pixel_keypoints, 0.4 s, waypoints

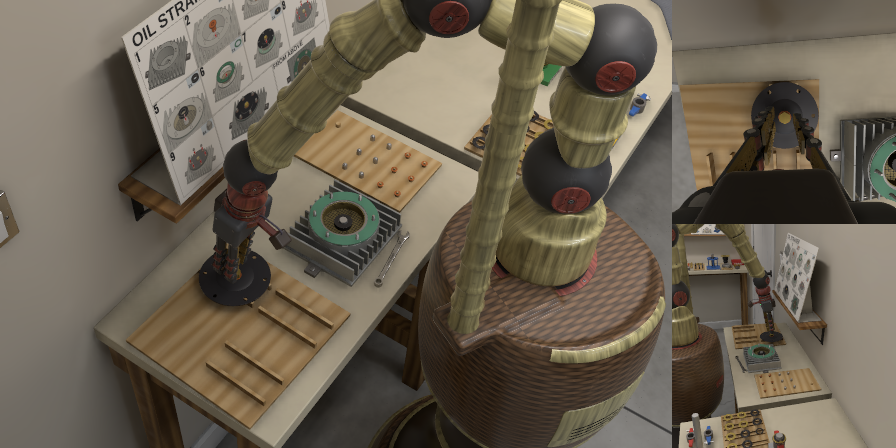R -178 66 1582, -18 54 82, 59 -61 53, 30. Camera 1329, 3 -64 -77

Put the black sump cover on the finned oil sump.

R405510510390579508409549510
